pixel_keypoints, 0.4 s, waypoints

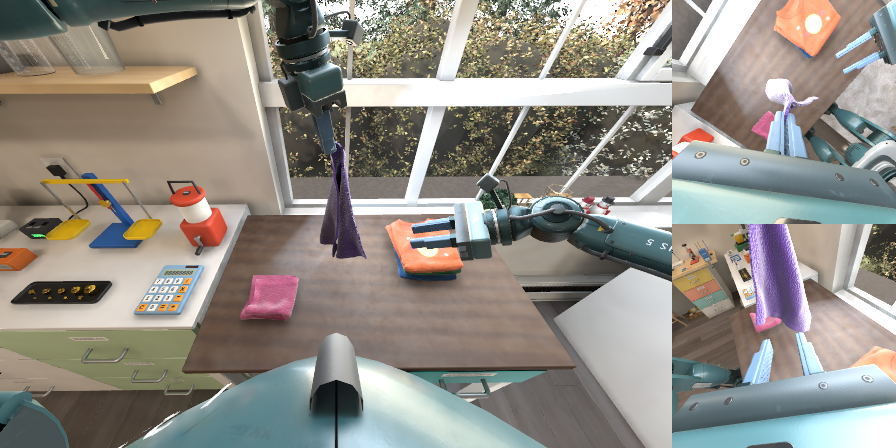R 170 24 466, -84 15 52, 32 -65 69, 34. L -15 -139 393, 19 63 75, 44 63 -64, 3. Base. Head 0 43. Camera 1379, 0 -73 -68

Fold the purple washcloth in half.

R636532426563547461570519459 L471262498492383503489378494 B500500500
